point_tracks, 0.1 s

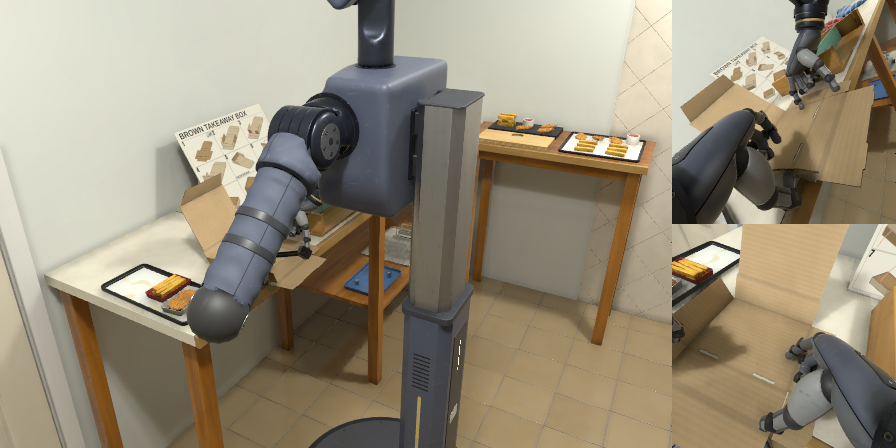R -124 58 1539, -5 100 -6, -90 -2 43, 57, tips 15 -2 124, 15 97 124, 6 43 74, -10 40 66, -22 39 59. L -178 112 1392, -7 64 77, 17 76 -62, 25, tips 16 -19 107, 16 -74 108, 6 -44 74, -10 -40 66, -22 -39 60. Base. Camera 1591, -2 -90 -43
0: (292.4, 200.5, 1.546)
1: (302.2, 244.6, 1.522)
2: (277.7, 243.5, 1.555)
3: (0.015, -0.002, 0.124)
4: (0.015, 0.097, 0.124)
5: (0.006, 0.043, 0.074)
6: (-0.010, 0.040, 0.066)
7: (-0.022, 0.039, 0.059)
10: (261.5, 238.3, 1.300)
11: (264.0, 275.8, 1.378)
12: (262.4, 261.0, 1.406)
13: (0.016, -0.019, 0.107)
14: (0.016, -0.074, 0.108)
15: (0.006, -0.044, 0.074)
16: (-0.010, -0.040, 0.066)
17: (-0.022, -0.039, 0.060)
base: (0.000, 0.000, 0.000)

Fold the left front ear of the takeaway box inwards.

0: (291.4, 203.4, 1.550)
1: (302.3, 247.0, 1.524)
2: (278.3, 246.8, 1.558)
4: (0.015, 0.096, 0.125)
10: (264.9, 234.2, 1.322)
11: (267.1, 271.3, 1.399)
12: (265.4, 256.8, 1.428)
13: (0.017, -0.019, 0.107)
14: (0.016, -0.075, 0.108)
15: (0.006, -0.043, 0.074)
17: (-0.021, -0.040, 0.059)
